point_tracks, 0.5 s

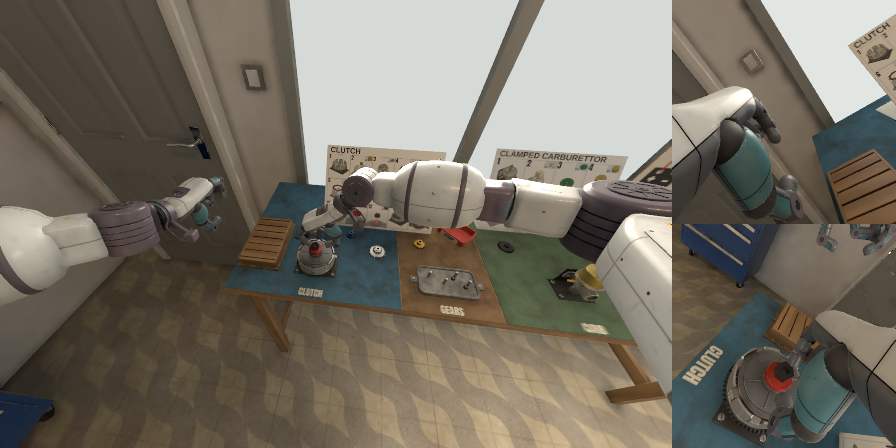R -52 68 712, 0 70 72, -99 -8 8, 21, tips 24 31 133, 25 90 137, 9 54 93. L -334 -45 648, 6 26 96, -10 96 -25, 31, tips 24 -22 135, 24 -94 137, 8 -55 93. Base. Head 6 46. Camera 649, 0 -70 -71
0: (316.5, 217.3, 0.626)
1: (325.1, 244.8, 0.710)
2: (312.5, 243.7, 0.714)
3: (0.024, 0.031, 0.133)
4: (0.025, 0.090, 0.137)
5: (0.009, 0.054, 0.093)
10: (191.3, 191.0, 0.532)
11: (217.4, 215.9, 0.641)
12: (221.5, 199.1, 0.654)
13: (0.024, -0.022, 0.135)
14: (0.024, -0.094, 0.137)
15: (0.008, -0.055, 0.093)
base: (0.000, 0.000, 0.000)
head: (0.109, 0.799)

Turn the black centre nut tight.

0: (310.3, 223.5, 0.612)
1: (319.3, 251.0, 0.696)
2: (307.4, 249.9, 0.699)
3: (0.024, 0.031, 0.134)
4: (0.025, 0.084, 0.135)
10: (192.0, 190.5, 0.535)
11: (217.9, 215.5, 0.644)
12: (222.0, 198.7, 0.657)
base: (0.001, 0.000, -0.002)
head: (0.107, 0.799)
